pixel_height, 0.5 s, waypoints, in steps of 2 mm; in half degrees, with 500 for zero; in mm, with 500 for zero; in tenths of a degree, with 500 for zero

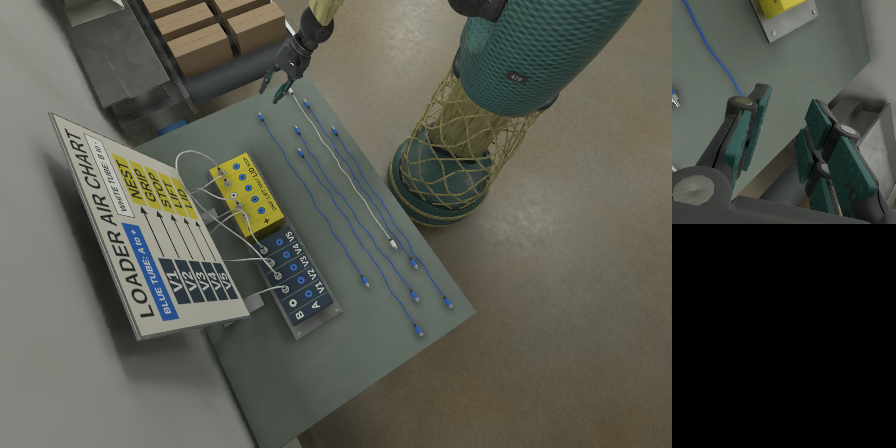R -158 821 719, -59 77 -25, -80 -53 27, 34. Base. Camera 1809, 4 94 34, 100 -4 0

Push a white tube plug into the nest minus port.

R284071483547461467500 B500500500
